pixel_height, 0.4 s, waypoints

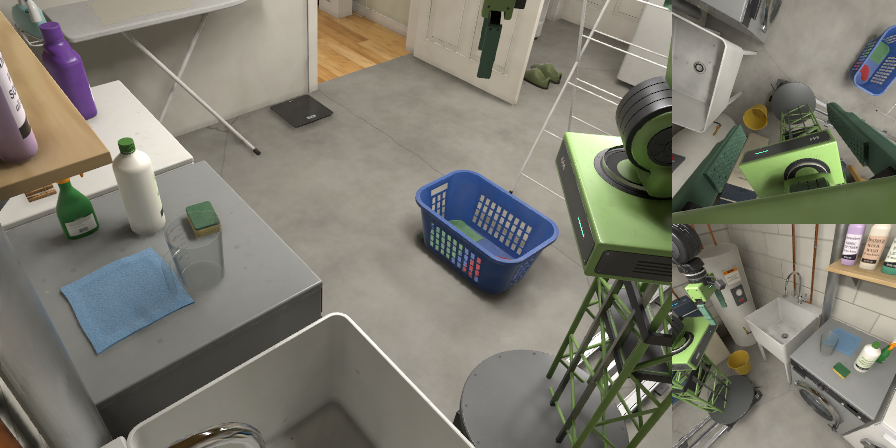R 275 417 925, 0 100 0, 21 0 98, 104. Base. Camera 935, 1 66 75, 100 -2 0

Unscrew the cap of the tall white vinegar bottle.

R473057513499508497460 B500500500
